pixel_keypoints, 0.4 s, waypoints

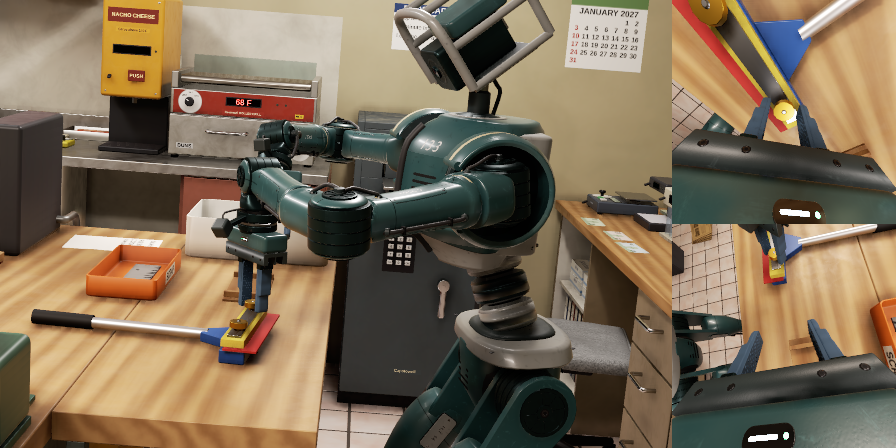R -127 11 1992, -6 86 -51, -100 -7 0, 64. L -136 128 1797, -7 98 18, -62 -18 76, 37. Base. Camera 518, 7 -98 -18

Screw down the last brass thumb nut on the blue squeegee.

R436426500 L421507500405612490429615511 B500500500
